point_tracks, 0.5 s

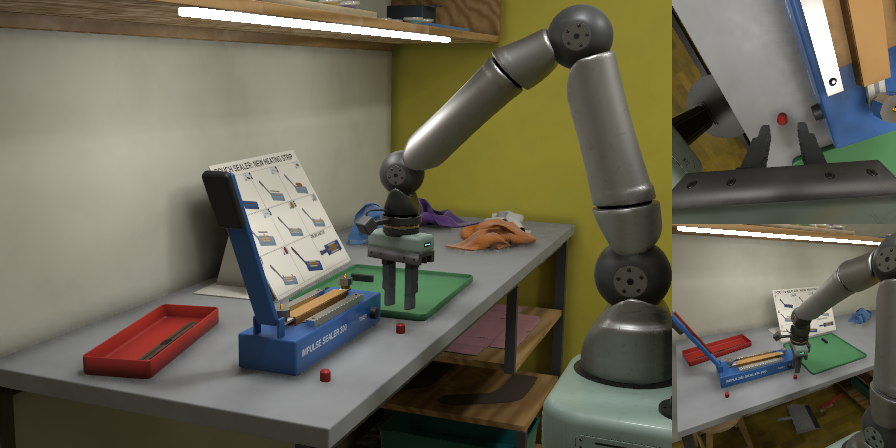R 111 133 1584, 0 99 17, -75 -12 65, 33. Camera 452, 1 -99 -17
0: (399.9, 231.7, 1.563)
1: (411.0, 301.9, 1.566)
2: (386.8, 296.7, 1.601)

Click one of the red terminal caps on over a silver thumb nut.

0: (401.5, 234.5, 1.563)
1: (414.6, 303.8, 1.572)
2: (386.1, 300.4, 1.594)
